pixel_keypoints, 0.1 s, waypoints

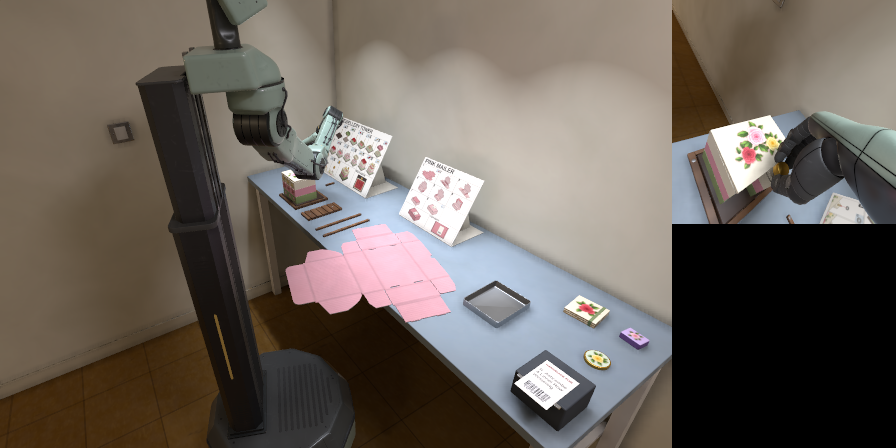R -118 -266 1803, 5 87 50, -86 -21 45, 18, tips 19 38 149, 31 74 149, 8 76 150, -13 49 70. Base. Camera 824, -5 -86 -50

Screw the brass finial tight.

R471373500475412500472411500t502510497i499496499m500496499r500501498 B500500500
